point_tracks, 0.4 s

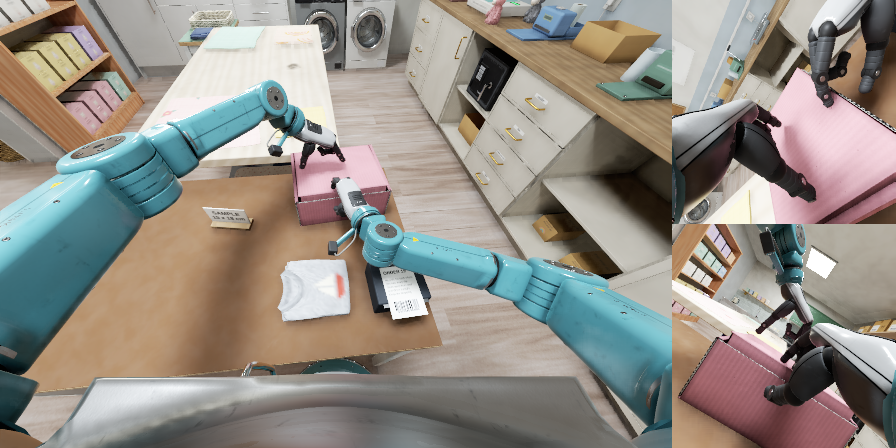R -1 -71 597, -31 -4 95, -13 -99 -9, 28, tips 15 17 124, 15 76 125, 6 44 75. L -37 -176 637, 0 40 92, -98 18 -8, 72, tips 16 12 123, 15 -106 124, 6 -44 74. Base. Head 0 54. Camera 1364, 0 -58 -81
0: (351.8, 192.3, 0.483)
1: (335.7, 205.2, 0.599)
2: (333.4, 187.3, 0.595)
3: (0.015, 0.017, 0.124)
4: (0.015, 0.076, 0.125)
5: (0.006, 0.044, 0.075)
10: (319.1, 127.7, 0.527)
11: (305.9, 163.6, 0.633)
12: (337.7, 158.5, 0.640)
13: (0.016, 0.012, 0.123)
14: (0.015, -0.106, 0.124)
15: (0.006, -0.044, 0.074)
base: (0.000, 0.000, 0.000)
head: (-0.002, 0.949)

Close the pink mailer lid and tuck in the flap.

0: (351.6, 194.0, 0.488)
1: (335.7, 206.5, 0.604)
2: (333.3, 188.9, 0.600)
4: (0.015, 0.074, 0.125)
10: (324.0, 128.3, 0.531)
11: (309.7, 163.9, 0.637)
12: (341.2, 159.3, 0.644)
14: (0.015, -0.105, 0.124)
